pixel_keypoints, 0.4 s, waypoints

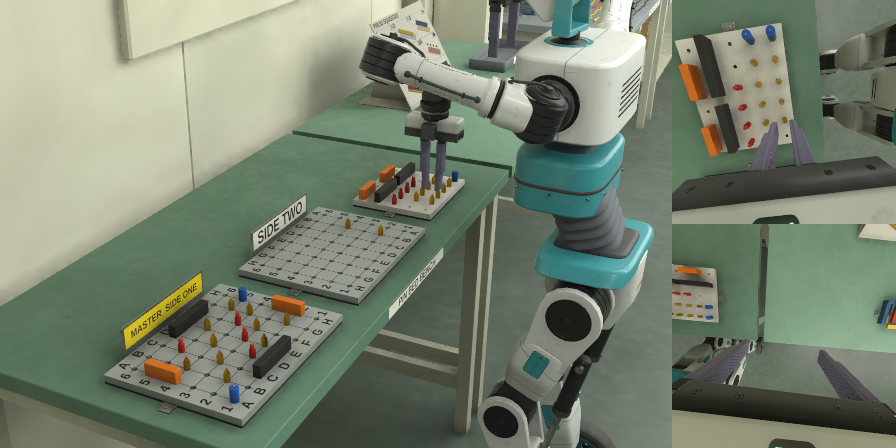R 443 -472 2371, 0 91 42, 50 -37 79, 128. L 226 -95 2102, 0 91 42, 89 19 -41, 21. Base. Camera 856, -1 -91 -42

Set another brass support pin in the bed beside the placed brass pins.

R667167500 L596388507602461507586456507 B500500500
